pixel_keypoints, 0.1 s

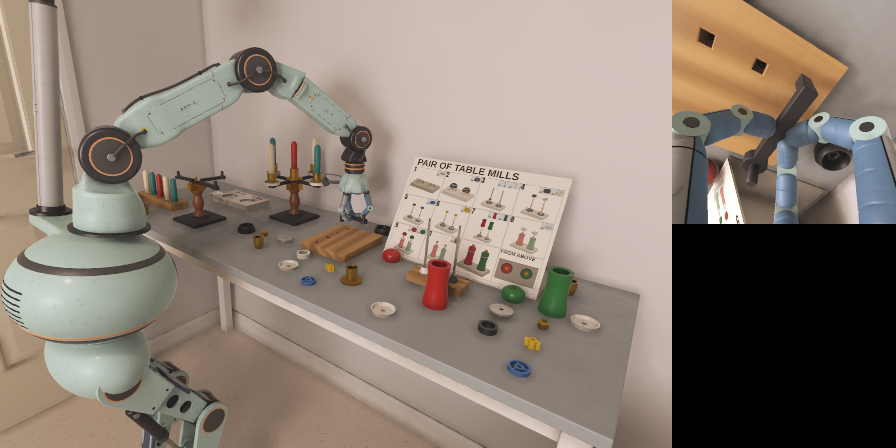R 53 -15 1271, -2 94 34, 63 -25 73, 8, tips 0 -16 132, 6 8 129, -7 8 130. Base. Camera 475, 3 -94 -33

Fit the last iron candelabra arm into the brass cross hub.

R501419486498478489502476483t500512492i494492493m504490494 B500500500
